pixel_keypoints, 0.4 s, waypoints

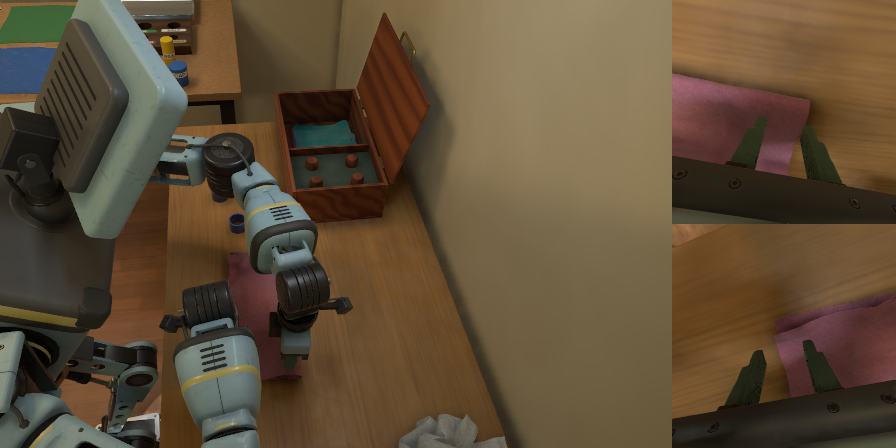R -192 258 966, 1 64 77, -8 -77 64, 43. L -87 239 987, -16 66 73, 7 75 -66, 40. Base. Camera 959, 7 -66 -74

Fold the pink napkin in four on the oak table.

R389679536400746533400699532 L460657539453726536452684535 B500500500
